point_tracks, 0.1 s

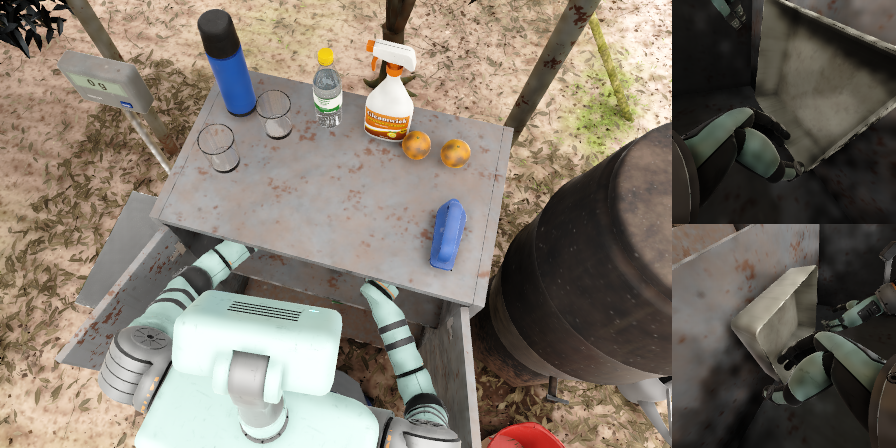R 125 99 1284, 57 -15 81, -76 -47 45, 35, tips 13 16 104, 18 63 105, 3 63 105. L -66 -59 1351, -15 -31 94, -97 -15 -20, 35, tips 13 -16 104, 18 -64 105, 3 -63 105. Camera 1827, -2 -40 -92
0: (357.0, 268.3, 1.187)
1: (387.8, 263.5, 1.272)
2: (372.0, 253.6, 1.296)
3: (0.013, 0.016, 0.104)
4: (0.018, 0.063, 0.105)
5: (0.003, 0.063, 0.105)
10: (317.2, 214.8, 1.238)
11: (303.4, 201.4, 1.345)
12: (321.7, 204.3, 1.356)
13: (0.013, -0.016, 0.104)
14: (0.018, -0.064, 0.105)
15: (0.003, -0.063, 0.105)

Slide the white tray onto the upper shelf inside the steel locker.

0: (359.9, 272.3, 1.180)
1: (393.8, 272.3, 1.256)
2: (379.4, 260.8, 1.286)
4: (0.017, 0.063, 0.105)
5: (0.003, 0.064, 0.105)
10: (331.7, 220.1, 1.231)
11: (311.5, 204.8, 1.330)
12: (329.7, 205.7, 1.347)
